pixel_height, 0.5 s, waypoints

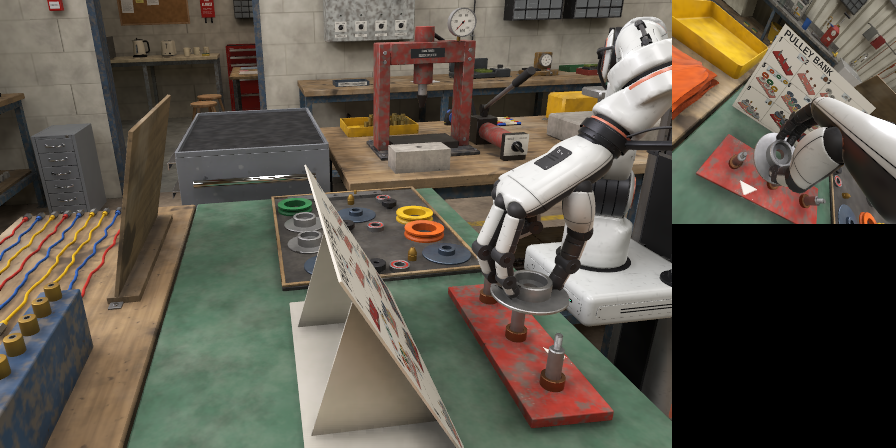R 260 345 639, -1 100 1, -99 0 -11, 47, tips 21 32 176, 33 100 178, 8 100 178, -14 60 80, -31 60 72. Base. Camera 501, -1 37 93, 100 3 0

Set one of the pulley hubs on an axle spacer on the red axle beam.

R561304145499500500486t502529493i498485497m500486495r500500500l501500500 B500500500
